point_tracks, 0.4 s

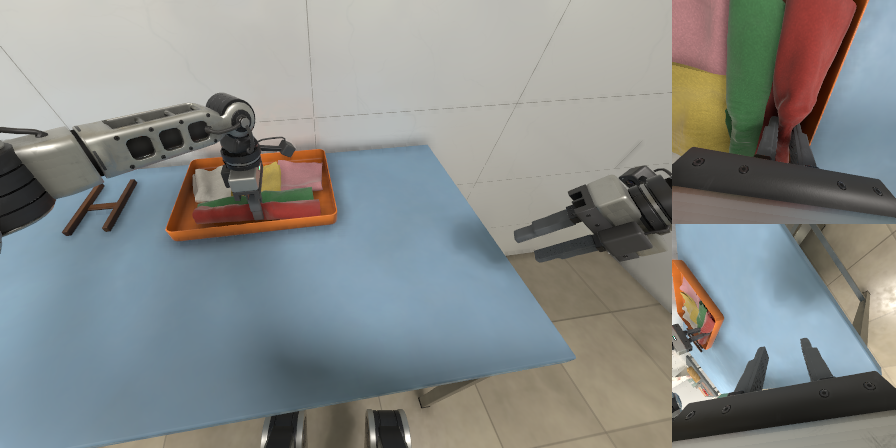R 314 33 409, -54 40 75, 77 58 24, 46. L -172 -29 573, 1 72 69, 15 68 -71, 16. Base. Head 0 49. Camera 442, 0 -66 -75
0: (640.6, 210.9, 0.320)
1: (520.8, 231.7, 0.401)
2: (545.2, 255.2, 0.417)
10: (243.6, 161.9, 0.490)
11: (257.1, 215.2, 0.560)
12: (258.1, 204.6, 0.586)
base: (0.000, 0.000, 0.000)
head: (0.000, 0.849)

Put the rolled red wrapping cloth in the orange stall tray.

10: (245.5, 162.2, 0.503)
11: (258.1, 215.8, 0.567)
12: (259.2, 206.9, 0.592)
head: (-0.001, 0.850)
